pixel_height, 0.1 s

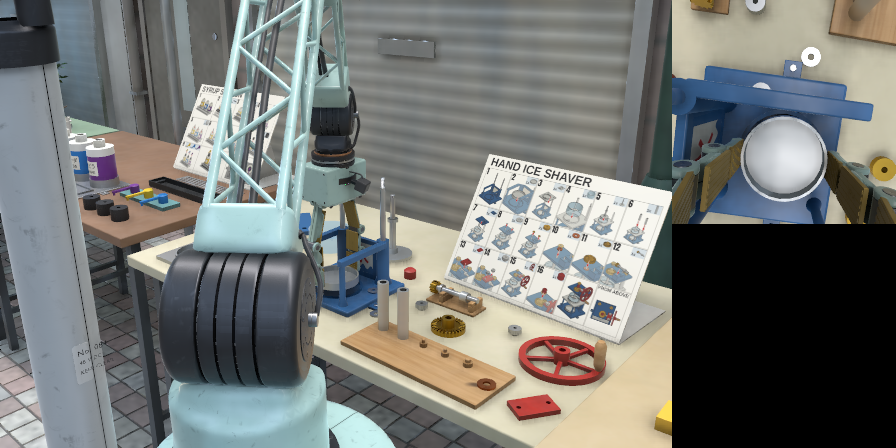R -17 625 1421, -1 100 1, -69 0 -72, 99. Base. Camera 686, -1 35 94, 100 3 0

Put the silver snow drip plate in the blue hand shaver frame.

R335268058500500500490
